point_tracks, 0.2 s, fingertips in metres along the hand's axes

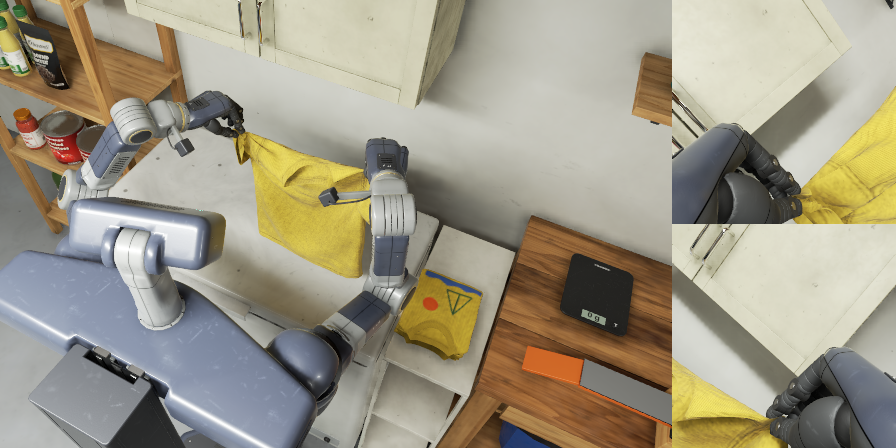R 72 -113 1033, -3 7 100, 5 -100 7, 0, tips 13 42 124, 22 51 126, 2 49 125, -13 47 121, -27 49 109. L -217 -207 1151, 36 29 89, -67 75 3, 0, tips 15 -37 126, 21 -52 126, 5 -52 125, -13 -47 122, -28 -49 109. Base. Camera 1211, 5 -63 -77
0: (378.6, 153.2, 0.913)
1: (371.2, 170.8, 1.032)
2: (371.6, 160.8, 1.034)
3 thumb: (0.013, 0.042, 0.124)
4 index: (0.022, 0.051, 0.126)
5 middle: (0.002, 0.049, 0.125)
6 ring: (-0.013, 0.047, 0.121)
7 little: (-0.027, 0.049, 0.109)
10: (204.3, 101.6, 1.044)
11: (233.0, 131.9, 1.151)
12: (239.0, 125.0, 1.151)
13 thumb: (0.015, -0.037, 0.126)
14 index: (0.021, -0.052, 0.126)
15 middle: (0.005, -0.052, 0.125)
16 ring: (-0.013, -0.047, 0.122)
17 little: (-0.028, -0.049, 0.109)
base: (0.000, 0.000, 0.000)

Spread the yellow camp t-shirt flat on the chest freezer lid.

0: (378.6, 153.3, 0.913)
1: (371.2, 170.8, 1.032)
2: (371.6, 160.7, 1.034)
3 thumb: (0.019, 0.074, 0.108)
4 index: (0.019, 0.030, 0.116)
5 middle: (0.005, 0.039, 0.120)
6 ring: (-0.013, 0.048, 0.122)
13 thumb: (0.019, -0.073, 0.109)
14 index: (0.019, -0.031, 0.117)
15 middle: (0.005, -0.044, 0.121)
16 ring: (-0.013, -0.048, 0.122)
17 little: (-0.027, -0.049, 0.109)
